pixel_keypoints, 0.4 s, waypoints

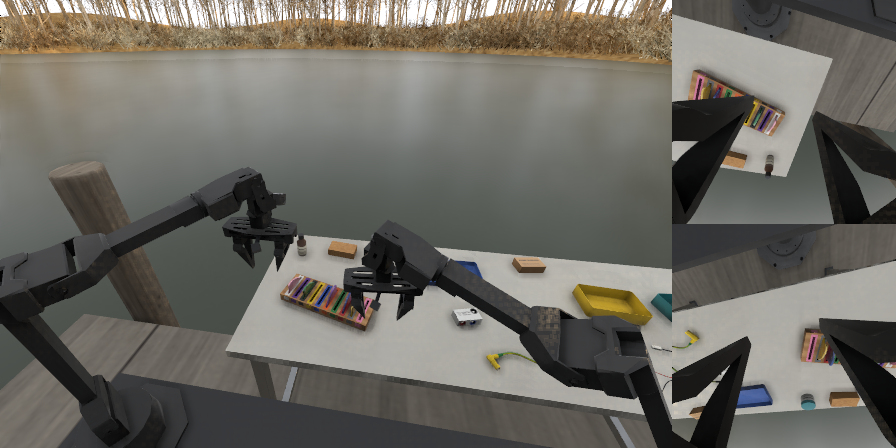R 95 188 600, 6 82 57, -99 -2 13, 66. L -158 90 640, 0 84 54, -98 -10 15, 57. Camera 1526, 0 -84 -55

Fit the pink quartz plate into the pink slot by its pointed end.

R602577481614639484572637481 L437504656437553655451558660
